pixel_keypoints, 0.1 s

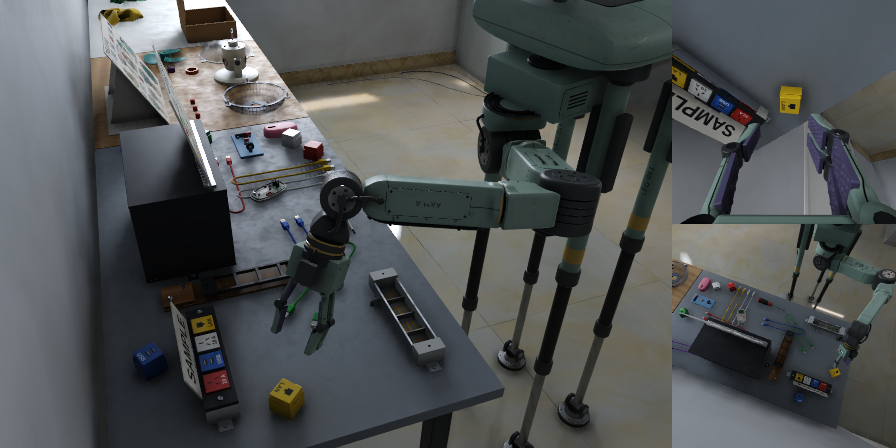R -65 179 1008, -30 92 26, 87 38 -32, 60. Base. Camera 1632, 0 -82 -57

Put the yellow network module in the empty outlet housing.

R481568504440648505481680503 B500500500
